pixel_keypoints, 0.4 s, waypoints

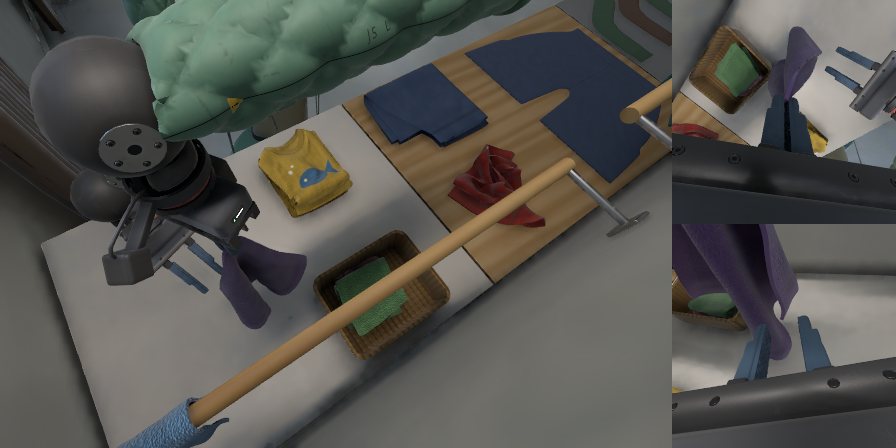R -222 95 591, 66 68 31, -57 73 -37, 30. L -130 22 408, 7 47 88, -90 -35 26, 3. Base. Camera 798, 5 -42 -91

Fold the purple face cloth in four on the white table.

R326530500393578501374614500 L346442500386522498398530501 B500500500
